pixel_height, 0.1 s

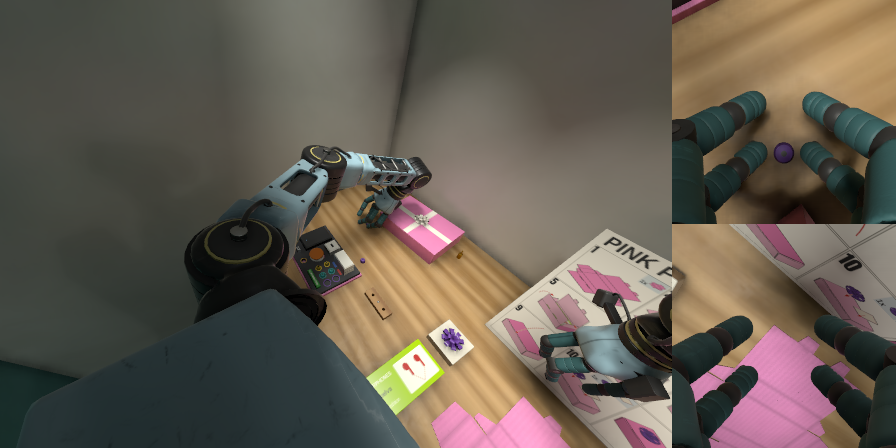R 394 447 85, 0 100 0, 94 0 -33, 36, tips 19 -26 131, 19 26 131, -19 26 131, -19 -26 131. L 97 536 537, -56 83 1, 1 0 100, 21, tips 19 19 131, 19 -19 131, -19 -19 131, -19 19 131. Base. Head 60 46. Camera 564, 0 72 69, 100 0 0

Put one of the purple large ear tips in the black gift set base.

R567369117500500500499t500501500i500500500m500500500r500500500 L364218026500500500492t500495500i500505500m500504500r500496500 B500500500 E499500
